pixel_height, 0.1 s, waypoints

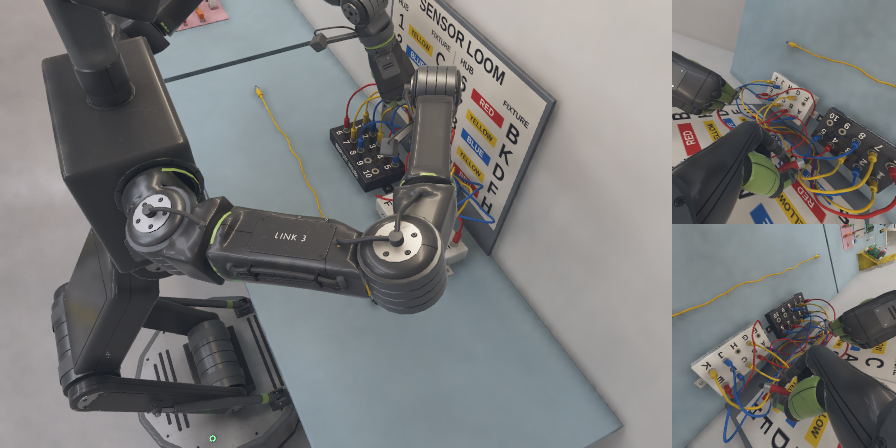R 196 669 651, 56 82 -10, -44 39 80, 3, tips 19 34 124, 16 58 126, 7 45 63, -10 43 56, -22 42 51. L 121 670 841, 27 81 51, -31 -43 85, 2, tips 19 -34 124, 16 -58 126, 7 -45 63, -10 -43 56, -22 -41 51. Base. Camera 896, 0 79 61, 100 0 0

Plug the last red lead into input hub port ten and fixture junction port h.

R422175196519501501497t500510497i501490497m500500501r500499501l500500500 L386113197487498486498t501487496i502514495m500500500r500500500l500500500 B500499500
